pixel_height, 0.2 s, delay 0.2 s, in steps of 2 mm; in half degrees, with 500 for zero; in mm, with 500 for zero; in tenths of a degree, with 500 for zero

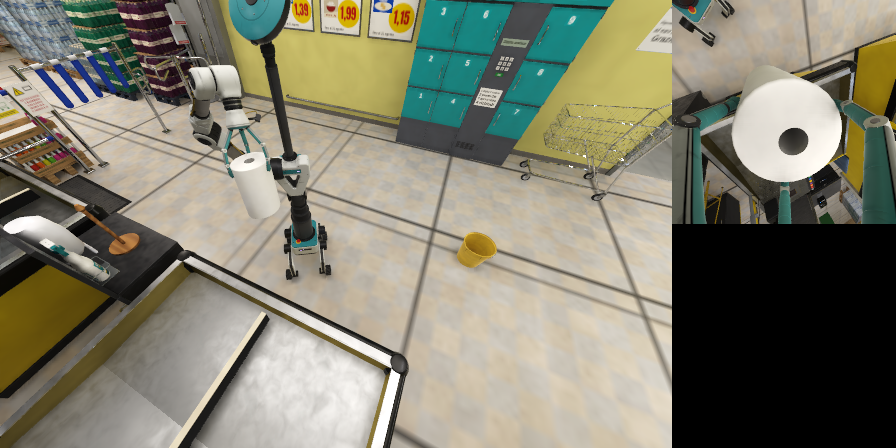R -322 527 710, 12 91 -40, 27 -42 -87, 137, tips 0 -77 201, 62 38 201, -64 39 201. Base. Camera 1980, 0 77 64, 100 0 0

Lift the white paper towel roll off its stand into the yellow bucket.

R250168727500500500485t498529502i449479496m559473495 B505622526
